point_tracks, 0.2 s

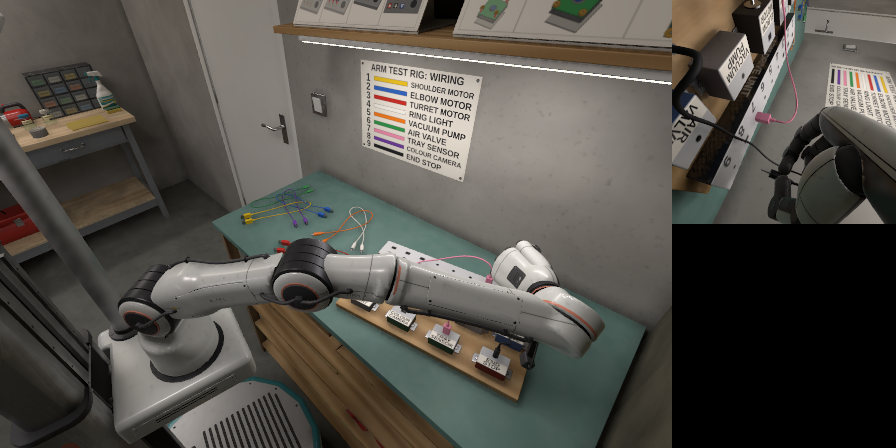R 470 124 787, 76 6 65, -54 -50 68, 0, tips 26 53 154, 28 78 157, 9 64 89, -15 62 79, -31 60 72. Base. Camera 731, -7 -80 -60
0: (512.9, 277.9, 0.709)
1: (537.5, 278.0, 0.781)
2: (529.5, 272.9, 0.794)
3: (0.026, 0.053, 0.154)
4: (0.028, 0.078, 0.157)
5: (0.009, 0.064, 0.089)
6: (-0.015, 0.062, 0.079)
7: (-0.031, 0.060, 0.072)
base: (0.000, 0.000, 0.000)

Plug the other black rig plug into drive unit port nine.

0: (510.8, 284.9, 0.722)
1: (535.0, 284.2, 0.794)
2: (527.2, 279.0, 0.807)
3: (0.031, 0.072, 0.143)
4: (0.029, 0.062, 0.147)
5: (0.009, 0.064, 0.088)
